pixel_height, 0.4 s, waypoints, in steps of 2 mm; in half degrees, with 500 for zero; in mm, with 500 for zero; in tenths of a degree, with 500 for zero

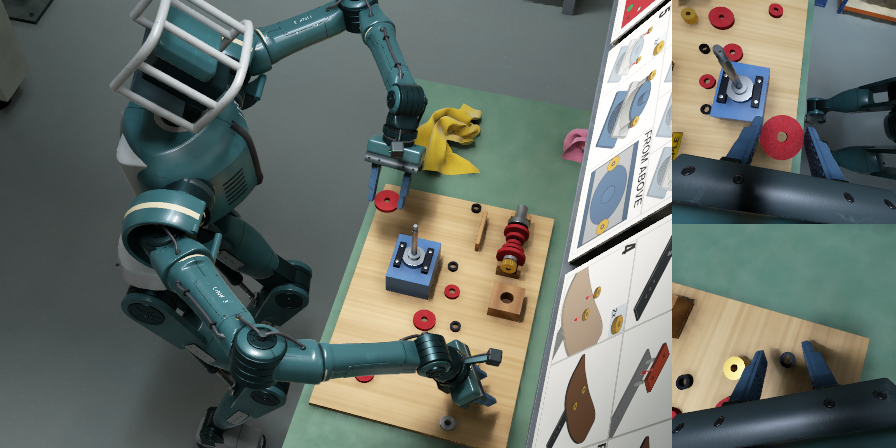R 212 1608 798, 52 85 12, 22 0 -97, 45. L 41 1509 1177, -20 84 -51, -93 0 36, 51. Base. Camera 2521, -3 80 59, 100 4 0

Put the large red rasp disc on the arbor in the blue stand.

R483387457500501500500 L402201536500510500491 B500500500
